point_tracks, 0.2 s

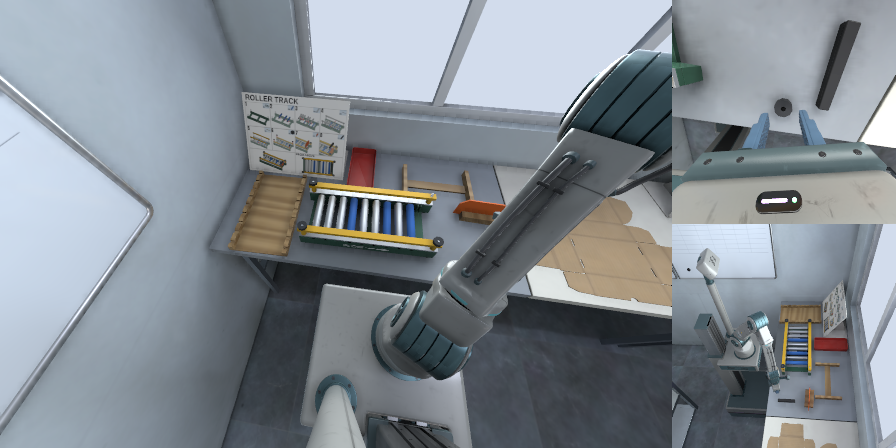R 467 128 714, 1 53 85, 99 -10 5, 43. Base. Camera 732, 0 -52 -85
0: (505.8, 246.5, 0.612)
1: (472.2, 264.1, 0.712)
2: (491.0, 262.0, 0.715)
base: (0.000, 0.000, 0.000)

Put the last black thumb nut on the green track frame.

0: (505.0, 247.0, 0.614)
1: (471.6, 264.4, 0.714)
2: (490.4, 262.3, 0.718)
